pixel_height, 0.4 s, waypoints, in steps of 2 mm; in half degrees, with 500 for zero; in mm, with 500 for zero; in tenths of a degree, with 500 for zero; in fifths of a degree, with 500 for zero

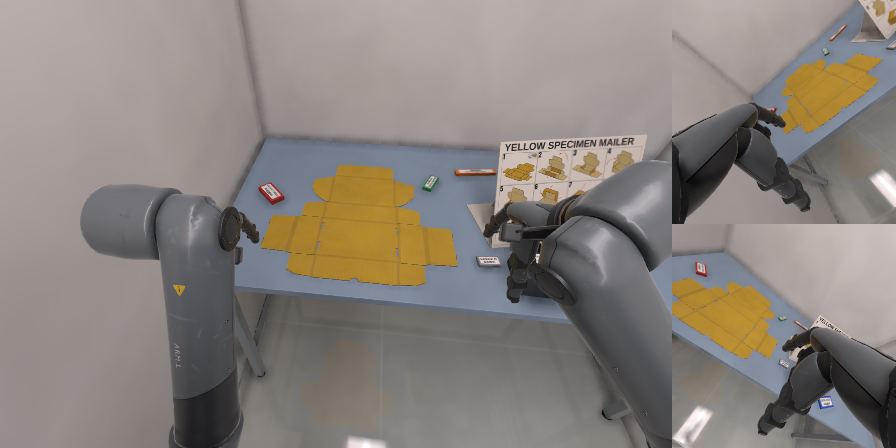R 254 379 301, 0 100 0, 15 0 99, 71, tips 17 -13 122, 29 105 124, 6 45 81, -13 41 79. L -164 417 326, 0 100 0, -15 0 -99, 71, tips 17 13 122, 29 -105 124, 6 -44 75, -13 -40 67. Base. Head 9 45. Camera 1500, 0 71 70, 100 0 0

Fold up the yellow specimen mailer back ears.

R500261555500500500493t500504501i499491502m500499494r500499488 L239262537501504500493t500496501i499509502m500499500r500500500
